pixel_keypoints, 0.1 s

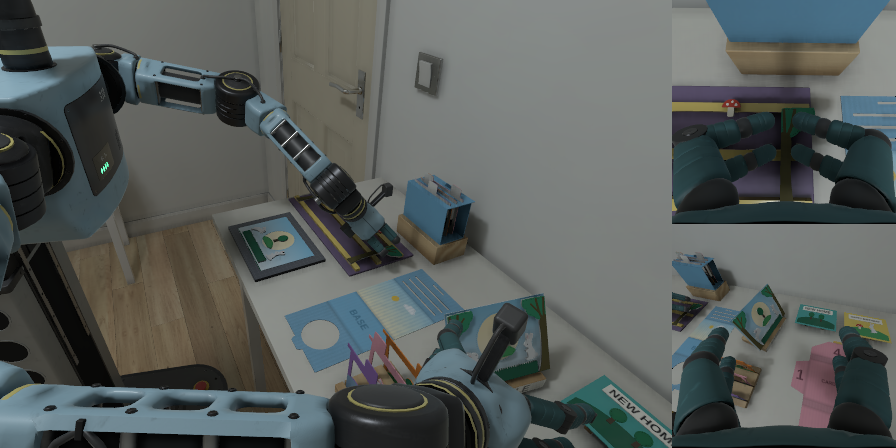R 162 154 392, 61 11 78, 68 42 -60, 112, tips 19 -66 131, 19 66 131, -19 66 131, -19 -66 131. L 110 41 919, 52 51 68, 46 51 -73, 15, tips 19 15 109, 19 -16 109, -19 -15 109, -19 15 109. Base. Camera 565, 3 -83 -56

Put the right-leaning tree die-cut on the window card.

R618782500608675500734807501r500500500 L523485502553533498543519504i500500500m500500500r500500500 B500500500
